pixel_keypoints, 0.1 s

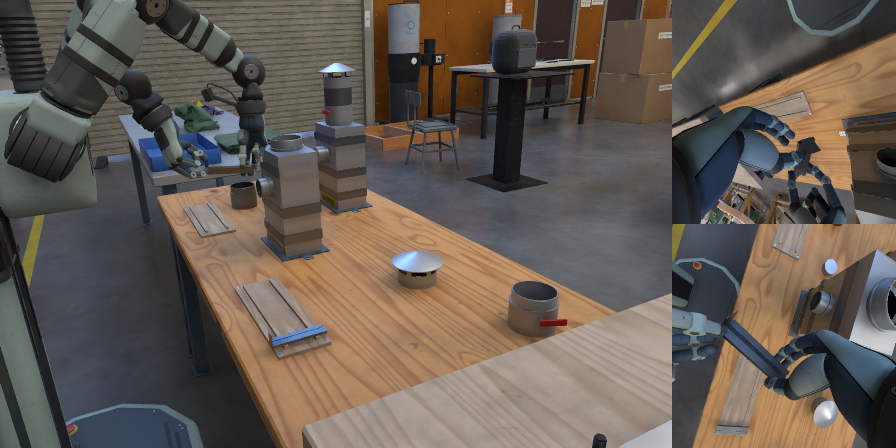R -196 -121 1110, -6 93 -37, 11 38 92, 20, tips 12 22 104, 20 54 105, 5 55 105, -8 36 47. L -283 -125 1090, 71 28 64, 1 -92 39, 18, tips 13 -24 105, 20 -54 106, 6 -54 105, -8 -34 55. Base. Camera 521, -4 -94 -34

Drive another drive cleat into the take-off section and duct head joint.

R416344500407410506410419494t502520493i498489496m500492497r500500500 L322383509375405508373424510t500499500i500500500r500500500 B500500500
